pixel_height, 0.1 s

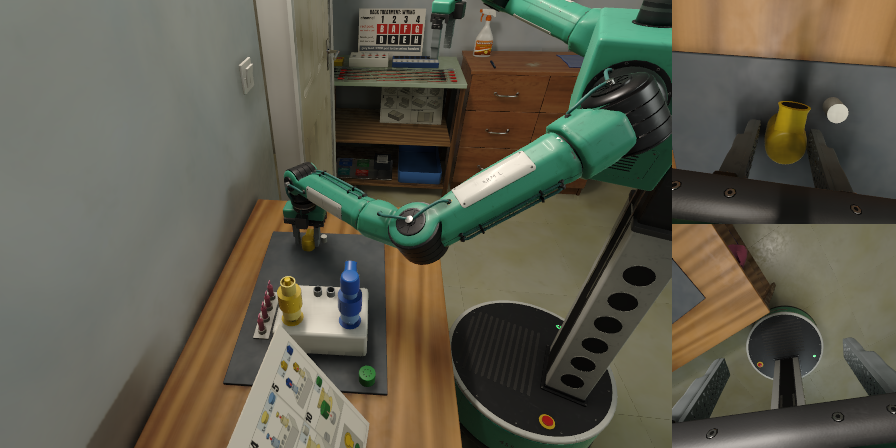R 280 288 1133, 0 100 0, 48 0 88, 110. L -97 732 860, 0 100 0, 98 0 -19, 46. Base. Camera 764, -1 62 79, 100 2 0

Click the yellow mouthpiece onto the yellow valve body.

R440048475500500500500 L307241029501500501484 B500500500
